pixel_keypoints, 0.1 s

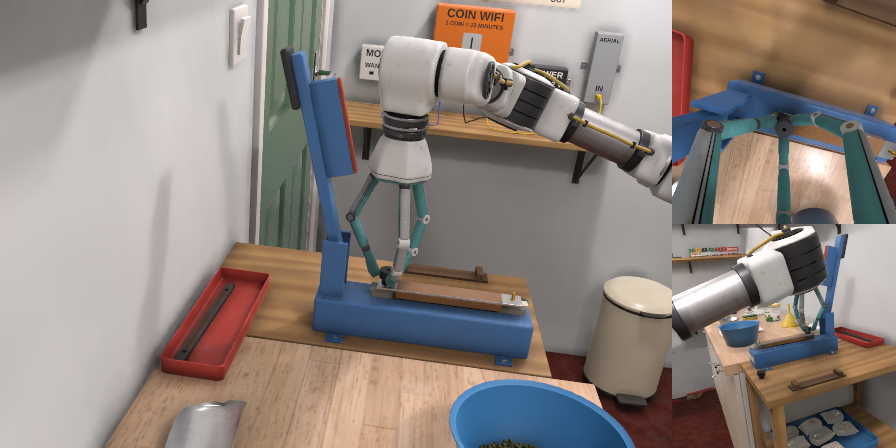R 75 69 1018, -8 92 38, 93 20 -31, 24, tips 0 -18 199, 16 9 199, -16 9 199. Camera 545, 8 -92 -39

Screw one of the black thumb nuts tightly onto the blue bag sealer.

R560454500537569493564571507t500504500i499500500m503498500
